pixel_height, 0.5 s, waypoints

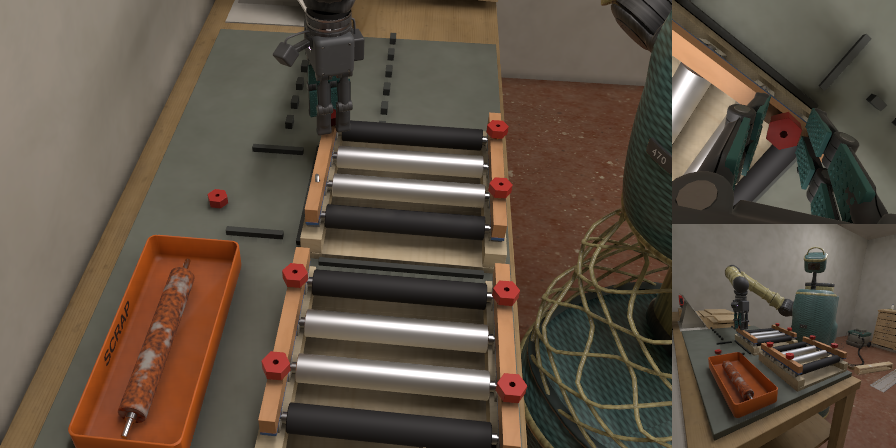R -13 688 972, -1 100 0, -26 0 97, 38. Base. Camera 814, 0 69 73, 100 0 0

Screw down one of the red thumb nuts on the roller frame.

R328113126500535500485 B500500500
